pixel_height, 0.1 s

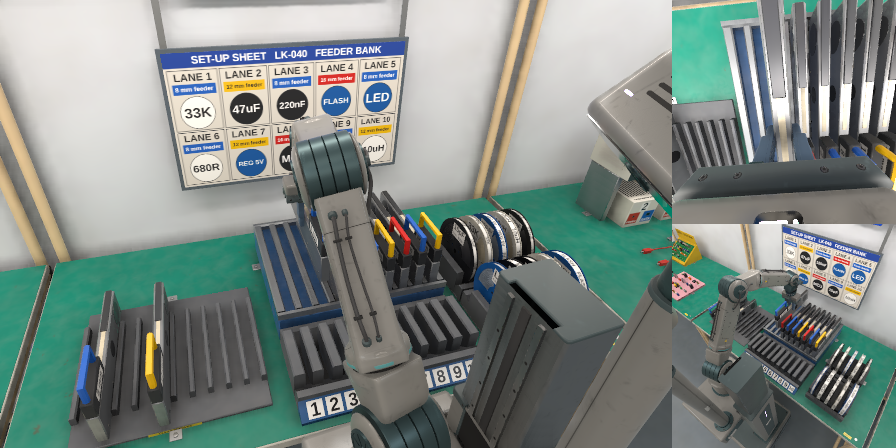R -50 638 914, -1 100 7, 96 -1 29, 22. Base. Camera 827, 2 58 81, 100 -3 0

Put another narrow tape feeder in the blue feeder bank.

R307227162499500500478
